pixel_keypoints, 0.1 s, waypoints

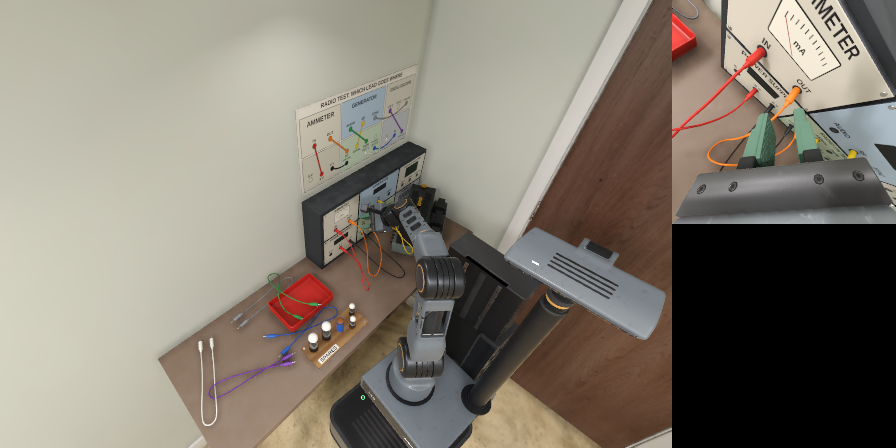R 110 -7 1208, -64 17 75, -3 -98 20, 25. Base. Camera 1039, 1 -73 -68

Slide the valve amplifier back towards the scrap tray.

R555483499533507500528486496 B500500500
